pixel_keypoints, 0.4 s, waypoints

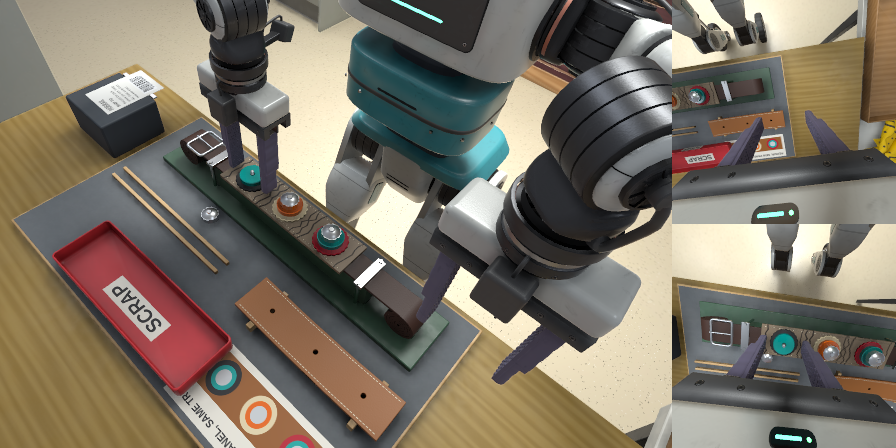R -131 -83 689, -7 60 80, 74 57 -36, 65. L 127 111 431, -8 60 80, 74 57 -36, 78. Base. Camera 602, 7 -60 -79

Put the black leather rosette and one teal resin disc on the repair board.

R409334510398404508434446509 L677574500 B500500500
